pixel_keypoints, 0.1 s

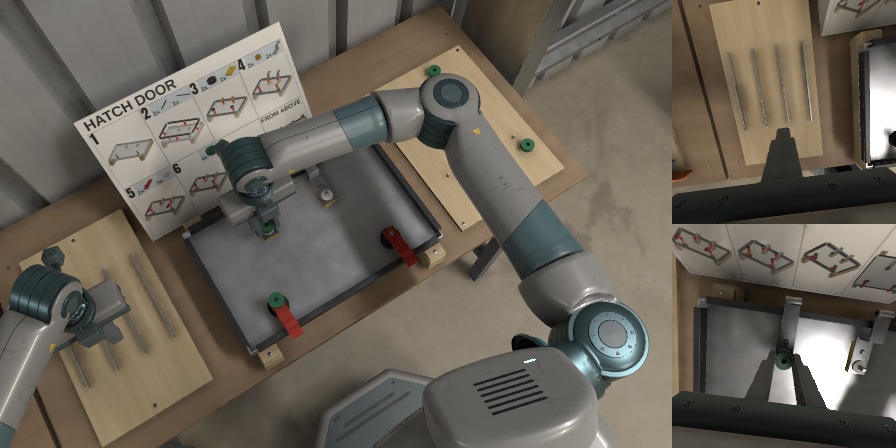R -137 2 1175, 0 37 93, 85 -50 19, 28. L -385 192 1035, 0 37 93, 85 -50 20, 0. Base. Camera 1169, 0 -37 -93

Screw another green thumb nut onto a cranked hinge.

R422464503421508503438493502 L252640500285658501272669499 B500500500
